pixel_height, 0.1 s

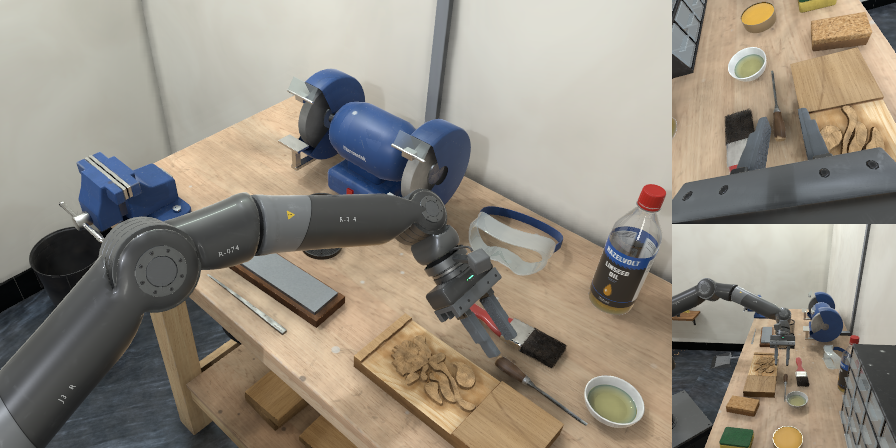R 246 768 618, 56 63 -54, -69 -1 -73, 37. Camera 847, 0 66 76, 100 0 0

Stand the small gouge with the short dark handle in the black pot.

R510350054501502498500
